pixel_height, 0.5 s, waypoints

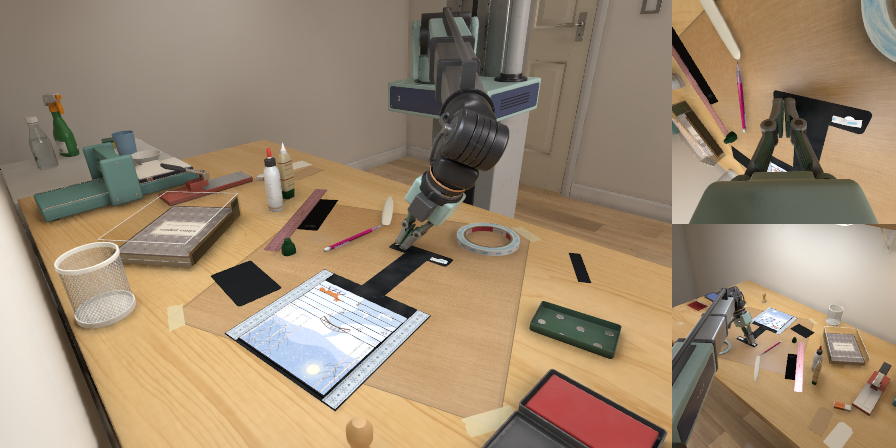R 106 360 661, -34 86 38, 67 50 -55, 1. Camera 382, -2 44 90, 100 5 0

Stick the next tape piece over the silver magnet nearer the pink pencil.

R404237021483501486499
